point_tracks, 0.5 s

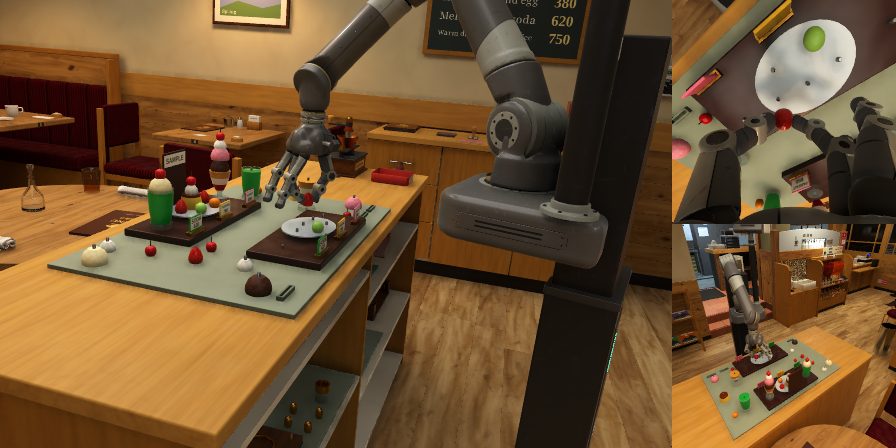R -70 -73 1405, -8 95 29, -81 10 -57, 18, tips 0 -22 175, 30 96 176, 0 19 177, -30 95 177. Base. Camera 444, 7 -96 -29
0: (310.2, 145.3, 1.370)
1: (313.3, 192.9, 1.416)
2: (300.2, 194.1, 1.394)
3: (0.000, -0.022, 0.175)
4: (0.030, 0.096, 0.176)
5: (0.000, 0.019, 0.177)
6: (-0.030, 0.095, 0.177)
base: (0.000, 0.000, 0.000)

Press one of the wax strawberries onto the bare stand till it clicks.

0: (313.6, 148.5, 1.378)
1: (314.6, 196.1, 1.418)
2: (306.4, 196.8, 1.406)
3: (0.000, -0.001, 0.165)
5: (0.000, -0.015, 0.160)
6: (-0.030, 0.095, 0.176)
